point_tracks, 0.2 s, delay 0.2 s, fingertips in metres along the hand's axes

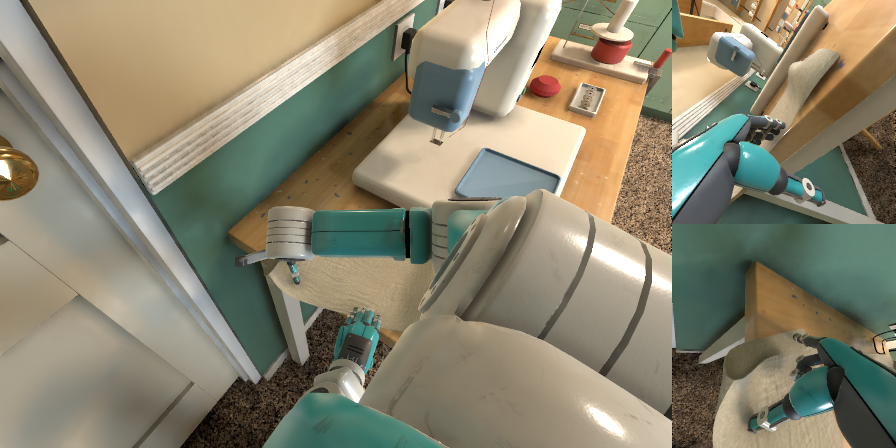R -71 61 568, 2 72 70, -14 -69 71, 55, tips 5 -7 81, 16 87 72, 4 29 49, -7 26 44, -14 26 39. L 45 171 498, 13 28 95, -32 92 -23, 63, tips 10 8 81, 14 -68 82, 2 -70 83, -8 -70 80, -19 -69 68. Head -55 52. Camera 1253, 0 -61 -79
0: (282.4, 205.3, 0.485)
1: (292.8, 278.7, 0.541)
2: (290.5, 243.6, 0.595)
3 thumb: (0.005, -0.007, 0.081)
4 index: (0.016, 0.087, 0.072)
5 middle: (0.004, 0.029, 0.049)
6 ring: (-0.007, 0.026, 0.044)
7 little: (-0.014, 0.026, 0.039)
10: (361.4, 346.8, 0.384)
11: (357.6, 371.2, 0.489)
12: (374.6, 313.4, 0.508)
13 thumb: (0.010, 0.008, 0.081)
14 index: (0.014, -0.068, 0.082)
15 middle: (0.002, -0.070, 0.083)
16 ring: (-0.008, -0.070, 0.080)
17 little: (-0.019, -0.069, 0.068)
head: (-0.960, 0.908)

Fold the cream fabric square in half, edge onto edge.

0: (277.8, 207.1, 0.484)
1: (282.7, 280.2, 0.541)
2: (289.0, 244.4, 0.595)
4 index: (0.016, 0.088, 0.071)
5 middle: (0.004, 0.028, 0.049)
7 little: (-0.014, 0.026, 0.040)
10: (361.7, 347.2, 0.386)
11: (358.7, 368.1, 0.492)
12: (373.3, 318.6, 0.509)
14 index: (0.015, -0.058, 0.084)
15 middle: (0.003, -0.069, 0.083)
head: (-0.962, 0.905)
